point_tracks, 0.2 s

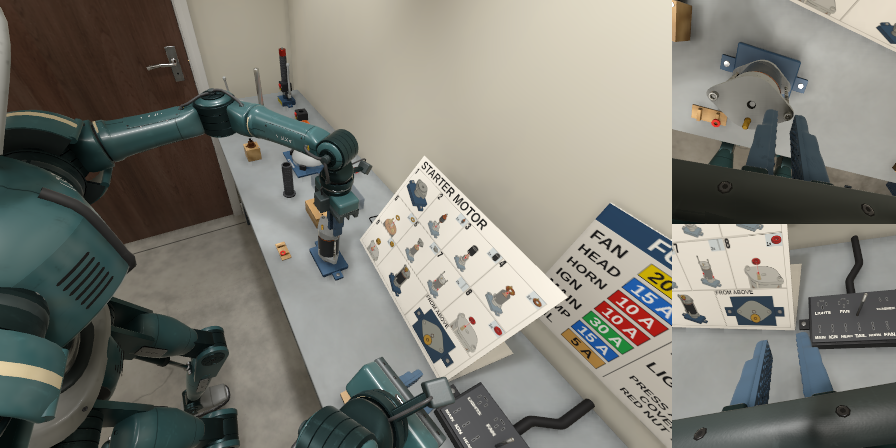R 126 239 438, 61 14 78, 58 60 -55, 24. L -2 8 707, -3 70 72, 49 63 -60, 14. Base. Camera 673, 3 -70 -71
0: (382.1, 417.9, 0.344)
1: (411.1, 374.1, 0.450)
2: (433.5, 401.4, 0.425)
10: (335.4, 186.5, 0.622)
11: (337.6, 231.3, 0.697)
12: (330.5, 222.1, 0.718)
base: (0.000, 0.000, 0.000)

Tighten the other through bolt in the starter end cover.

0: (382.0, 417.8, 0.344)
1: (411.0, 374.0, 0.450)
2: (433.4, 401.4, 0.426)
10: (336.0, 190.0, 0.625)
11: (340.6, 232.4, 0.705)
12: (328.6, 226.5, 0.717)
